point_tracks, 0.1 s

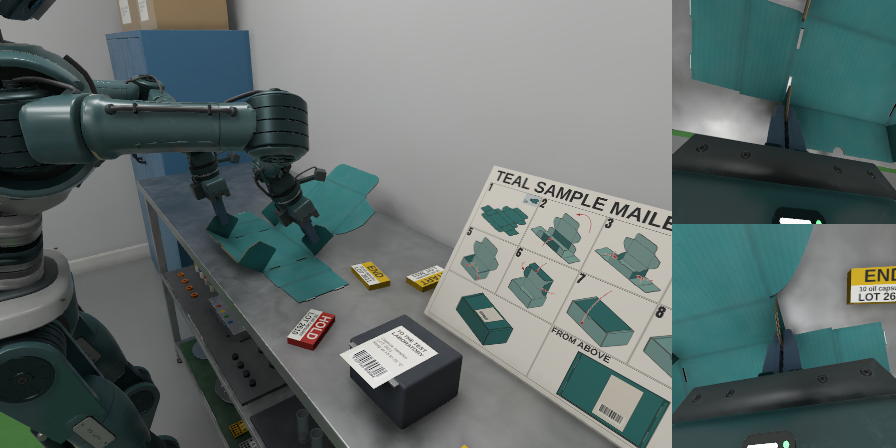R -55 31 992, 38 72 58, 56 32 -76, 2. L -287 -13 1076, 18 85 49, 57 31 -76, 2. Base. Camera 474, -1 -92 -40
0: (289.0, 197.8, 0.922)
1: (309.1, 234.7, 1.000)
2: (314.0, 237.9, 0.983)
10: (206.5, 175.2, 1.018)
11: (223.8, 219.3, 1.068)
12: (220.6, 216.6, 1.085)
base: (0.000, 0.000, 0.000)

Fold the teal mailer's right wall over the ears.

0: (279.4, 204.0, 0.914)
1: (305.6, 236.0, 0.996)
2: (310.0, 238.9, 0.981)
10: (218.7, 173.5, 1.033)
11: (227.8, 219.5, 1.076)
12: (224.7, 217.0, 1.091)
